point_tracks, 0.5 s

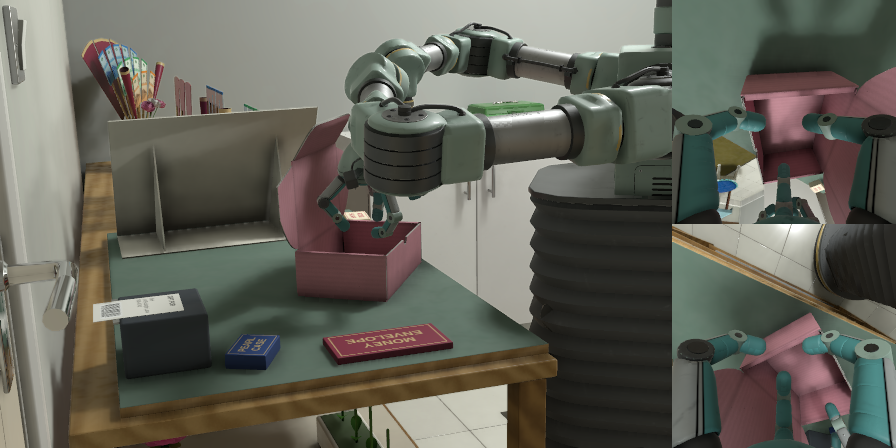R 110 -48 1549, 1 97 24, 16 24 -96, 44, tips 0 -30 132, 26 15 134, -26 15 132. L 43 10 1352, -7 92 39, -98 1 -19, 75, tips 0 30 133, 26 -15 132, -66 -38 147. Base. Camera 439, -4 -97 -23
0: (395.9, 131.3, 1.520)
1: (391.4, 193.3, 1.580)
2: (399.3, 200.6, 1.518)
3: (0.000, -0.030, 0.132)
4: (0.026, 0.015, 0.134)
5: (-0.026, 0.015, 0.132)
10: (368.8, 157.9, 1.304)
11: (332.9, 229.5, 1.343)
12: (391.2, 229.1, 1.361)
13: (0.000, 0.030, 0.133)
14: (0.026, -0.015, 0.132)
15: (-0.066, -0.038, 0.147)
base: (0.000, 0.000, 0.000)

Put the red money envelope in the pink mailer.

0: (395.8, 131.6, 1.521)
1: (391.5, 193.6, 1.580)
2: (399.4, 200.9, 1.519)
3: (0.000, -0.029, 0.132)
4: (0.027, 0.015, 0.133)
5: (-0.027, 0.015, 0.133)
10: (369.8, 158.0, 1.298)
11: (333.3, 229.7, 1.336)
12: (391.9, 229.5, 1.355)
13: (0.000, 0.031, 0.133)
14: (0.026, -0.015, 0.133)
